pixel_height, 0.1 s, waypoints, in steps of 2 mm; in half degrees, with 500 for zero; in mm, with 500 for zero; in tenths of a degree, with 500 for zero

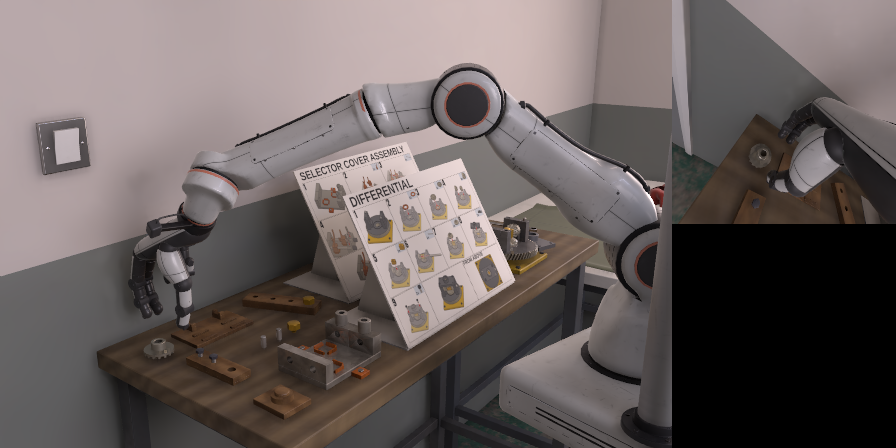R -313 520 1173, 0 100 0, -77 0 64, 66, tips 21 23 177, 33 110 178, 9 110 178, -14 57 94, -30 56 85. Base. Camera 1457, 0 29 96, 100 2 0

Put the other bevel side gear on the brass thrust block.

R159324459t500500500r500500499l500500499 B500500500
